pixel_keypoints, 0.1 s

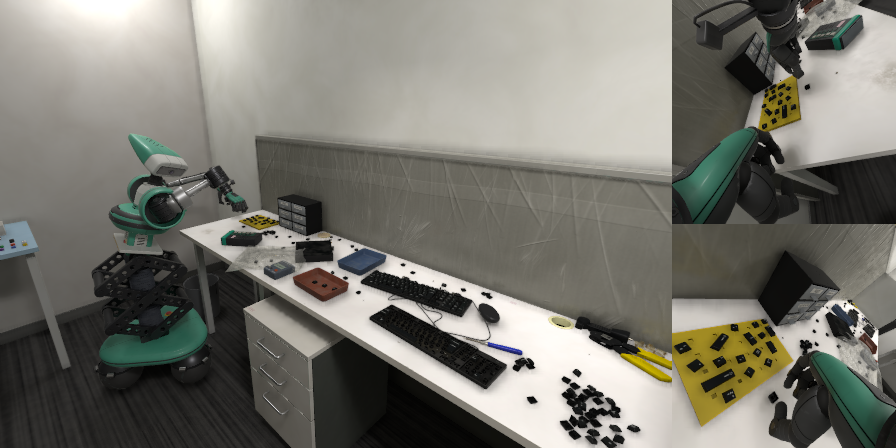R -581 -65 2108, 2 94 34, 95 9 -30, 10, tips 18 29 107, 18 65 108, 6 43 74, -10 40 66, -21 39 59. L -725 -123 2290, 2 95 32, -91 -11 39, 10, tips 18 -29 106, 18 -65 108, 6 -43 74, -10 -40 66, -22 -39 60. Base. Camera 702, -1 -94 -33

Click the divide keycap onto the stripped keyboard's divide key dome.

R402454500403482499405483502t500500500m500500499r500501499l500500500 L388444500389470499391471502t500500500m500500499r500500500l500500499
